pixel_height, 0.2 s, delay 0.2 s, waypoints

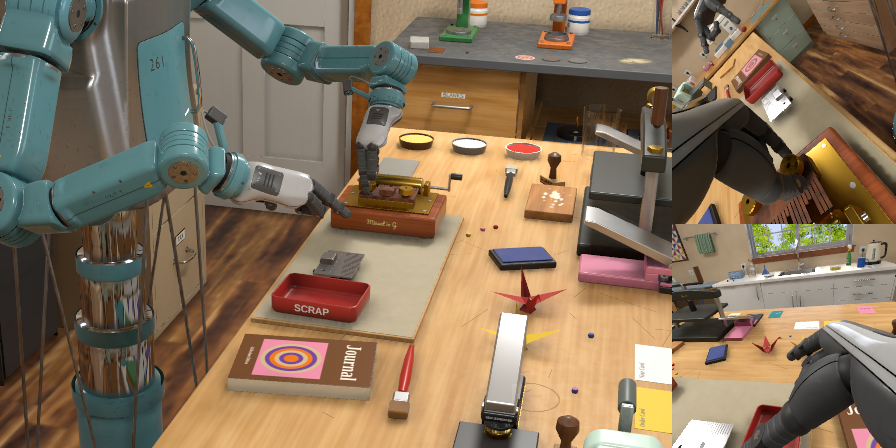R -30 573 1521, 33 65 68, 92 -5 -39, 72, tips 15 -12 123, 16 106 124, 6 44 75. L 72 662 1896, 0 100 0, 24 1 97, 12, tips 15 -27 125, 15 -66 126, 6 -43 74. Base. Camera 755, 1 36 93, 100 -2 0

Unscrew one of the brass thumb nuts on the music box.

R307208182500500500499t500500500i500500500m500499501 L367182092501501499488t501491498i501510497m500500497 B500500500
